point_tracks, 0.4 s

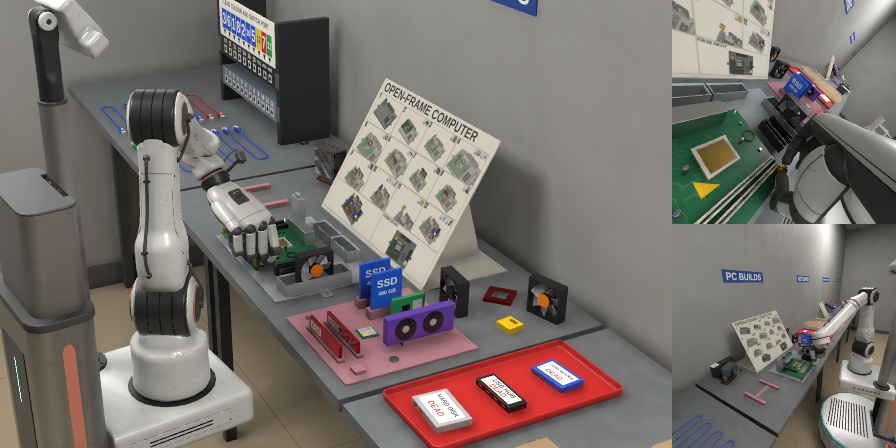R -178 90 2328, 5 92 39, 74 22 -63, 7, tips 24 46 154, 25 85 156, 9 63 99, -14 59 88, -31 58 80. Base. Camera 1888, 0 -91 -42
0: (250.1, 213.6, 2.282)
1: (250.5, 262.2, 2.336)
2: (258.8, 265.2, 2.319)
3: (0.024, 0.046, 0.154)
4: (0.025, 0.085, 0.156)
5: (0.009, 0.063, 0.099)
6: (-0.014, 0.059, 0.088)
7: (-0.031, 0.058, 0.080)
base: (0.000, 0.000, 0.000)

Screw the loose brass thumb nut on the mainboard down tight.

0: (250.1, 213.6, 2.282)
1: (251.5, 262.6, 2.334)
2: (257.7, 264.8, 2.321)
3: (0.011, 0.054, 0.153)
4: (0.039, 0.077, 0.156)
5: (0.009, 0.063, 0.098)
6: (-0.014, 0.059, 0.087)
